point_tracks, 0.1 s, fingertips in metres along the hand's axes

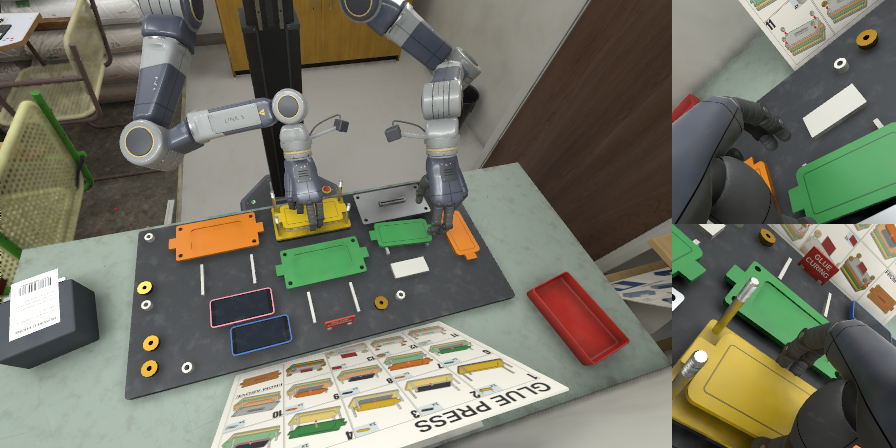R -58 -30 733, -5 57 82, 25 80 -54, 62, tips 15 8 125, 24 85 125, 6 85 125, -10 43 56, -22 42 51. L 203 -23 689, -5 55 83, -25 -81 53, 70, tips 15 -5 124, 24 -90 125, 6 -89 125, -10 -40 66, -22 -39 59. Base. Camera 654, 5 -53 -84
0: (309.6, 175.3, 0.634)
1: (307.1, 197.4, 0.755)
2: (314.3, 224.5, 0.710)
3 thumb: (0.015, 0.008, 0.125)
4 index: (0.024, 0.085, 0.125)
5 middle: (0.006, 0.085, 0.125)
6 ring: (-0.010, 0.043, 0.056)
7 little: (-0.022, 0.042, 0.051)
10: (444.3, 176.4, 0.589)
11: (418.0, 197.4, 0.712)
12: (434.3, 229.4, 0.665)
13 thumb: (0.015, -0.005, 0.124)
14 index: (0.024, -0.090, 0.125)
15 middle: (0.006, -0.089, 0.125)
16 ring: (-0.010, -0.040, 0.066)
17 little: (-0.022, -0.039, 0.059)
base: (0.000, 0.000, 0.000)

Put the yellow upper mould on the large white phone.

0: (310.0, 174.7, 0.637)
1: (307.9, 199.5, 0.754)
2: (313.8, 221.4, 0.717)
3 thumb: (0.016, 0.021, 0.123)
4 index: (0.023, 0.078, 0.125)
5 middle: (0.006, 0.079, 0.124)
7 little: (-0.021, 0.041, 0.052)
10: (444.3, 176.4, 0.589)
11: (418.0, 197.4, 0.712)
12: (434.3, 229.5, 0.665)
13 thumb: (0.015, -0.004, 0.124)
15 middle: (0.006, -0.090, 0.125)
16 ring: (-0.010, -0.040, 0.065)
17 little: (-0.021, -0.039, 0.059)
